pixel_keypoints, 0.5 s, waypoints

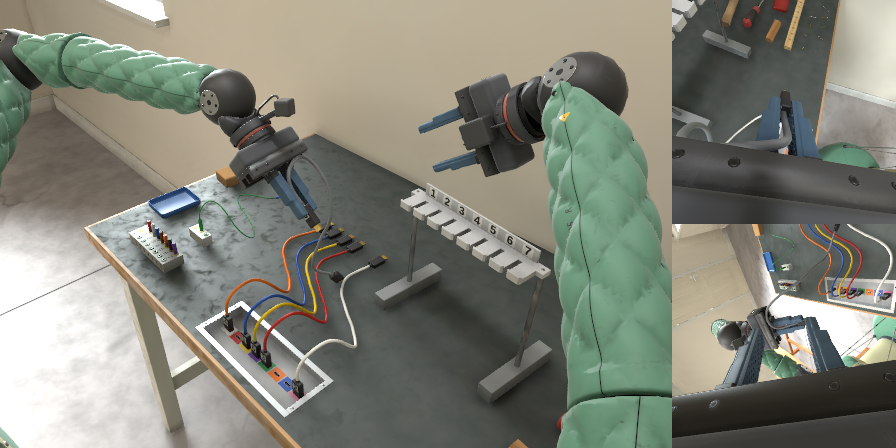R 136 -105 766, -60 15 79, 37 92 10, 45. L -49 -25 877, 57 82 -2, -67 46 -58, 10. Camera 818, 0 -81 -58

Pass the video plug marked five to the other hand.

R624330543544281495547350526 L421284489476339439485332435
